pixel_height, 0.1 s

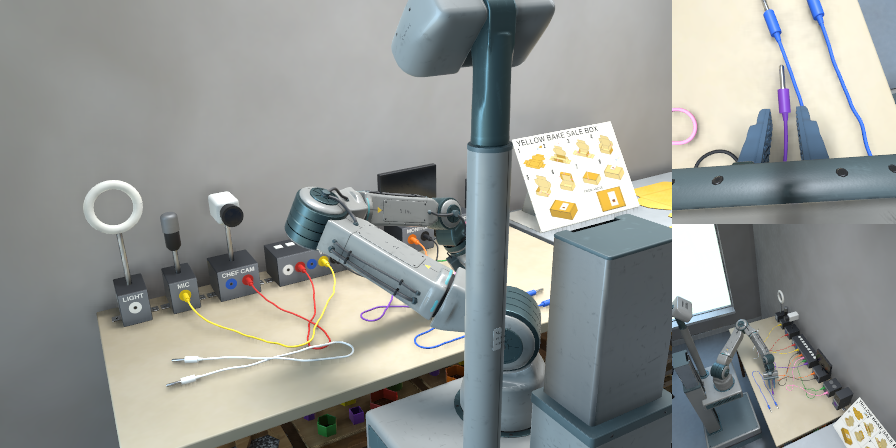R 313 648 1263, 48 87 10, 20 0 -98, 23. Base. Camera 703, -2 35 94, 100 6 0

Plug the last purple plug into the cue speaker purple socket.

R488291033500501500500 B500500500
